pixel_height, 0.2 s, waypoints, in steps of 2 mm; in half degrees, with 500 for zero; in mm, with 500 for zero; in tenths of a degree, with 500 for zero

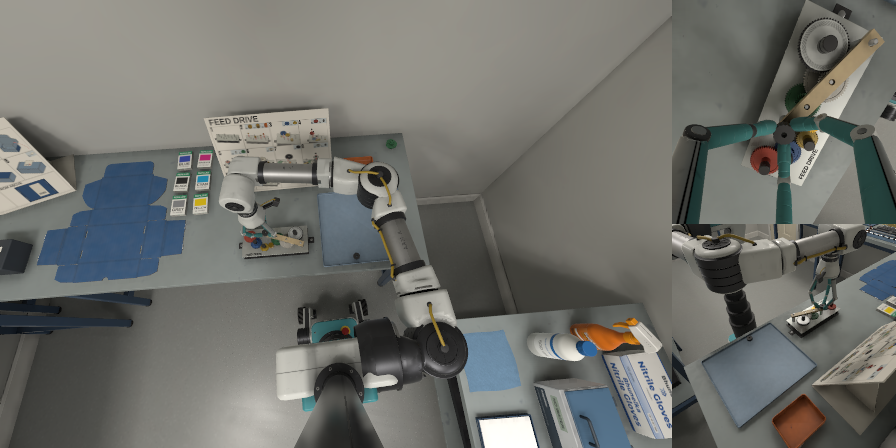R -252 908 316, 0 100 0, -4 0 -100, 19, tips 0 -16 199, 15 6 199, -13 8 199. Base. Camera 1788, 0 93 36, 100 0 0

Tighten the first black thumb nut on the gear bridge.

R264231440500497500503t500523492i463494485m523473485 B500500500
